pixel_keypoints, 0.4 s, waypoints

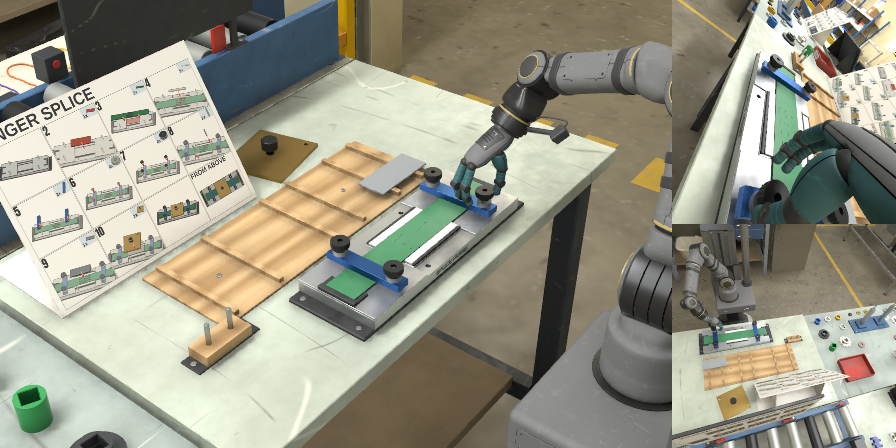R 237 -49 1579, 3 81 58, -93 24 -29, 41, tips 11 9 104, 20 62 105, 6 63 105. Base. Camera 953, -2 -81 -58

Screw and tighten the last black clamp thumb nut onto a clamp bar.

R634366494643454495616468493t503505500i500502500m500502500 B500500500
